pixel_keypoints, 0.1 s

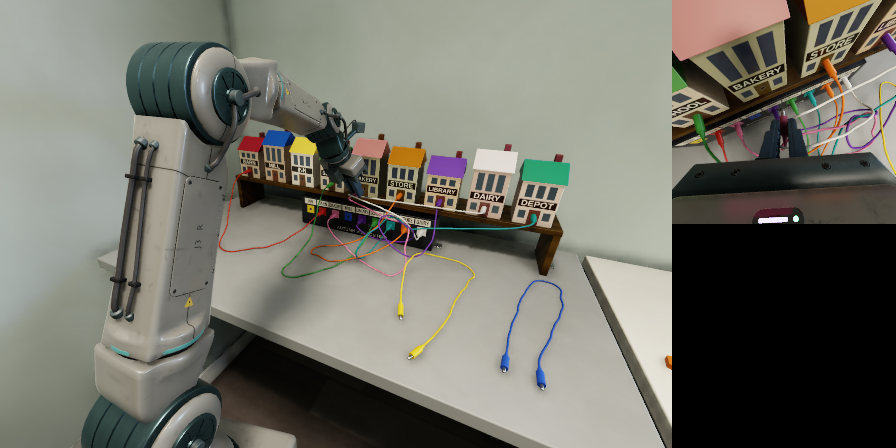R 55 -88 803, 40 58 71, 70 31 -64, 10. Base. Camera 430, 1 -90 -43

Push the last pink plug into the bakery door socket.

R506403505516449508523451518 B500500500
